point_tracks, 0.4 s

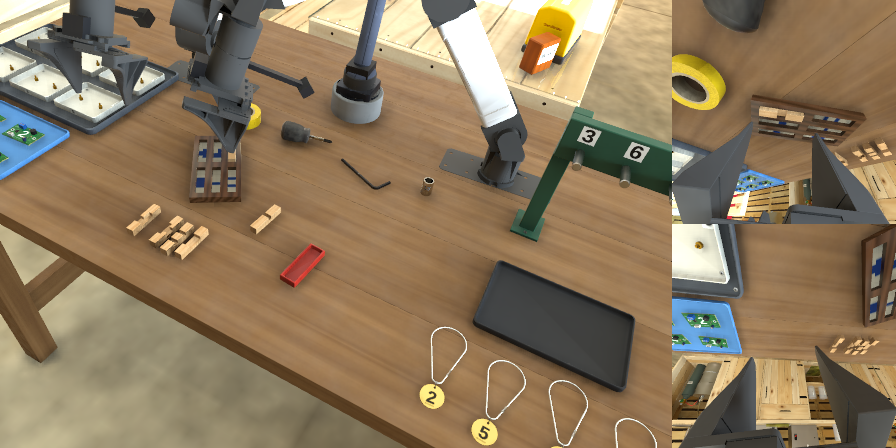R -361 -205 821, -22 91 36, 97 24 -1, 75. L -173 -152 887, -43 68 60, 12 69 -71, 75. Camera 593, 9 -70 -71
0: (107.1, 9.1, 0.778)
1: (72.7, 83.4, 0.822)
2: (132.0, 97.8, 0.821)
10: (255.6, 71.0, 0.816)
11: (230.9, 149.0, 0.854)
12: (232.1, 116.5, 0.921)

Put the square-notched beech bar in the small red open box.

10: (254.3, 82.1, 0.832)
11: (231.7, 158.1, 0.873)
12: (232.2, 124.5, 0.939)
